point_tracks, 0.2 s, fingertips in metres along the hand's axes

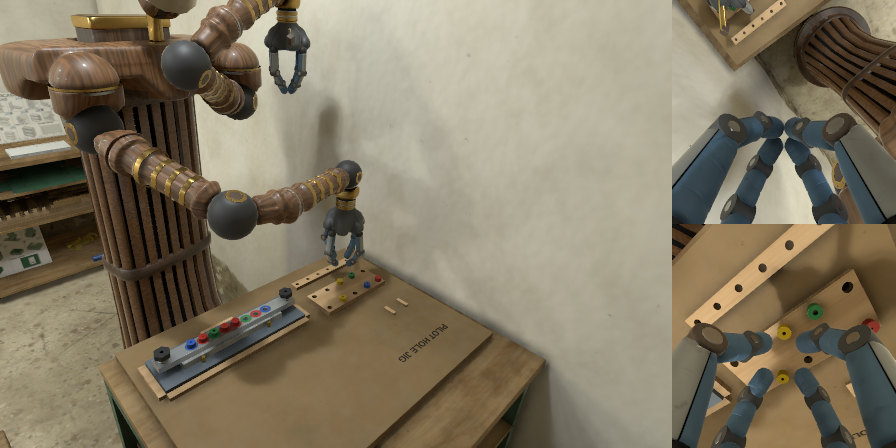R 17 106 1373, -6 88 46, 79 33 -52, 40, tips 0 -30 179, 30 0 179, 0 30 179, -30 0 179. L -147 -414 1309, -4 88 47, -57 36 -74, 10, tips 0 14 179, 14 0 178, 0 -15 179, -14 0 178. Base. Camera 867, 4 -89 -46
0: (343.1, 223.0, 1.318)
1: (333.0, 252.9, 1.389)
2: (348.1, 259.9, 1.358)
3 thumb: (0.000, -0.030, 0.179)
4 index: (0.030, 0.000, 0.179)
5 middle: (0.000, 0.030, 0.179)
6 ring: (-0.030, 0.000, 0.179)
10: (286.3, 43.6, 1.253)
11: (283.4, 86.9, 1.298)
12: (289.8, 85.6, 1.320)
13 thumb: (0.000, 0.014, 0.179)
14 index: (0.014, 0.000, 0.178)
15 middle: (0.000, -0.015, 0.179)
16 ring: (-0.014, 0.000, 0.178)
base: (0.000, 0.000, 0.000)

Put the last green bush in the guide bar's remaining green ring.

0: (352.1, 225.9, 1.355)
1: (342.9, 254.8, 1.428)
2: (356.9, 262.1, 1.392)
3 thumb: (0.000, -0.029, 0.179)
6 ring: (-0.031, 0.000, 0.179)
10: (286.5, 43.7, 1.254)
11: (283.5, 86.9, 1.299)
12: (289.9, 85.7, 1.321)
14 index: (0.015, 0.000, 0.179)
16 ring: (-0.015, 0.000, 0.179)
